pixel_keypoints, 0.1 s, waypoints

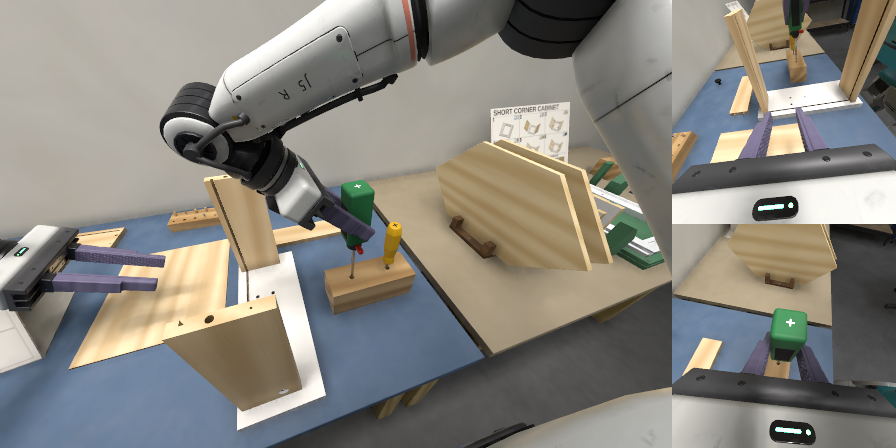R 40 -1 392, 66 38 65, 36 59 -72, 42. L -333 88 408, 84 19 51, 30 61 -73, 44. Base. Camera 469, 0 -77 -64

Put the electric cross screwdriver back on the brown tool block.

R472460524515493510528519530 L222558503311591498322551499 B500500500
